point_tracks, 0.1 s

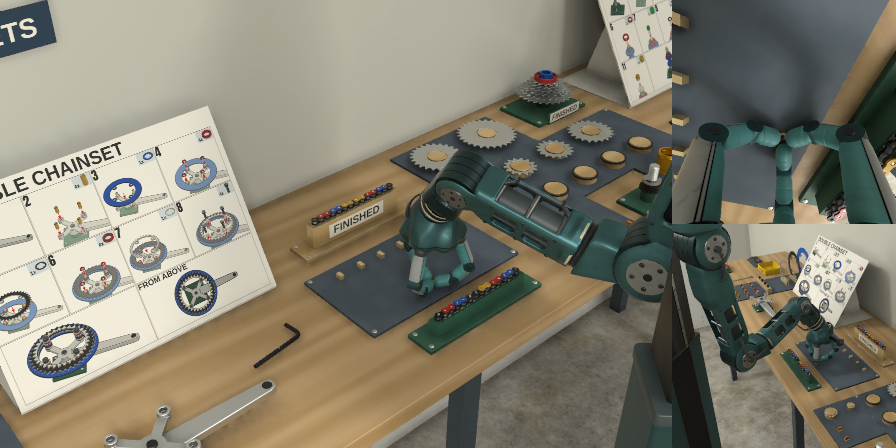R 150 98 1355, 3 83 56, 47 48 -74, 9, tips 0 -14 135, 10 6 135, -11 6 135. Base. Camera 843, -3 -83 -56
0: (432.4, 222.2, 1.288)
1: (425.1, 280.7, 1.365)
2: (435.2, 290.5, 1.344)
3: (0.000, -0.014, 0.135)
4: (0.010, 0.006, 0.135)
5: (-0.011, 0.006, 0.135)
base: (0.000, 0.000, 0.000)

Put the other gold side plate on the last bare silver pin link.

0: (434.8, 217.8, 1.279)
1: (427.4, 277.1, 1.357)
2: (437.5, 286.4, 1.336)
5: (-0.010, 0.006, 0.135)
base: (0.000, 0.000, -0.001)
